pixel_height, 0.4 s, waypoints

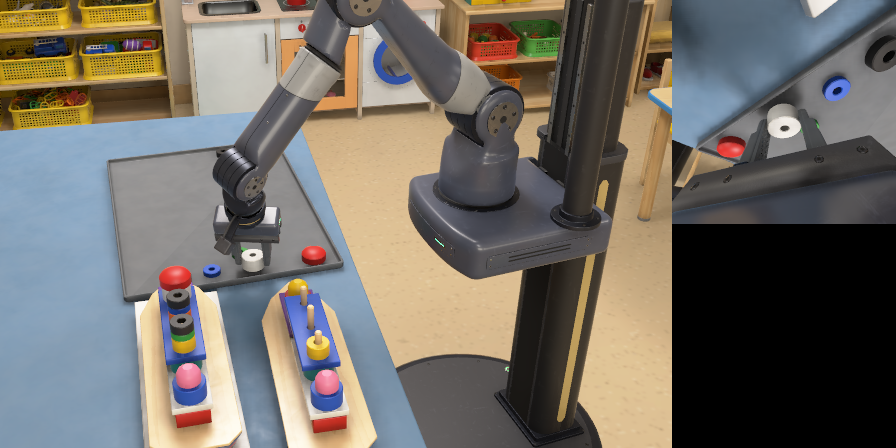R -151 830 1278, 1 94 34, -100 -1 6, 41. Base. Camera 865, 0 51 86, 100 0 0

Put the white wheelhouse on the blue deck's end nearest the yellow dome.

R273239129500514500490 B500500500
